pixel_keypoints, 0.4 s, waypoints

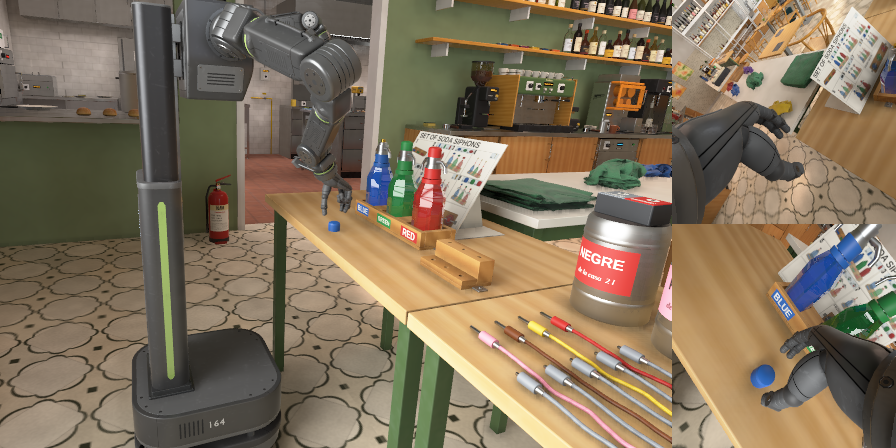R -4 -40 1264, -5 96 27, 72 -15 68, 60, tips 13 3 104, 20 75 105, 6 75 105, -8 34 55, -18 33 49. L -2 -570 1683, -5 96 27, -100 -6 3, 44, tips 13 -11 104, 20 -68 106, 6 -67 105, -9 -34 56, -18 -33 50. Base. Camera 1123, 5 -96 -28

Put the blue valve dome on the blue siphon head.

R500427506489491511505486503t500508500i500492500m500493500r500500499l501499501 L500222500t500500500i500500500m500500500r500500500l500500499 B500500500
